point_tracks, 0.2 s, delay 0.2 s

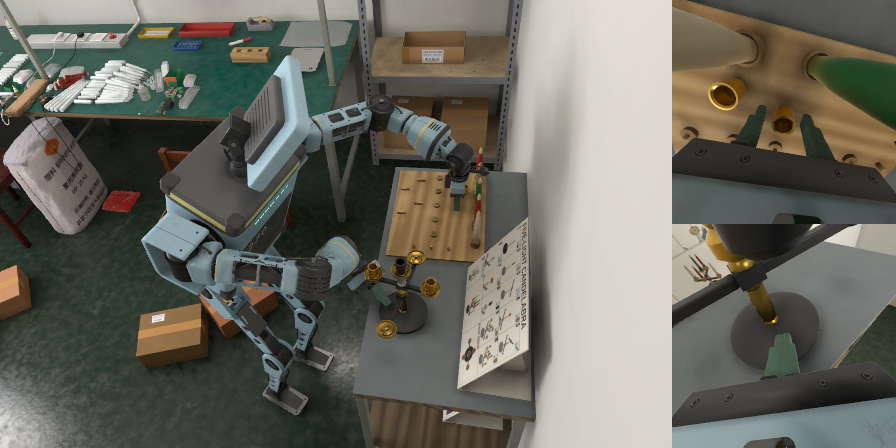R 155 239 1681, 64 76 -7, -72 57 -39, 0. L 426 -79 1919, 12 67 74, -21 74 -64, 49. Base. Camera 1445, -12 -67 -73
0: (360.1, 270.7, 1.689)
1: (387.5, 298.6, 1.685)
2: (383.1, 302.7, 1.677)
10: (457.8, 175.7, 1.831)
11: (455.5, 207.7, 1.898)
12: (456.9, 193.7, 1.941)
base: (0.000, 0.000, 0.000)

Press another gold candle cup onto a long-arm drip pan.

0: (360.3, 271.2, 1.690)
1: (387.7, 299.1, 1.686)
2: (383.2, 303.2, 1.678)
10: (457.8, 176.0, 1.832)
11: (455.8, 204.4, 1.909)
12: (456.5, 197.3, 1.931)
